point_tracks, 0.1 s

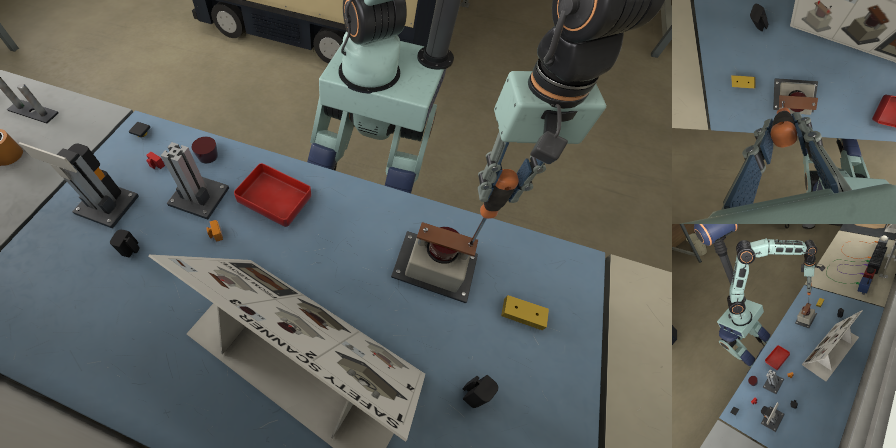R 248 -55 598, 1 54 84, -100 -3 3, 31. Base. Camera 1573, 0 -53 -84
0: (533.5, 127.2, 0.497)
1: (517.8, 187.0, 0.597)
2: (483.3, 186.0, 0.599)
base: (0.000, 0.000, 0.000)

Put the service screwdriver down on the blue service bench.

0: (537.8, 116.2, 0.485)
1: (509.9, 179.4, 0.585)
2: (496.1, 178.9, 0.585)
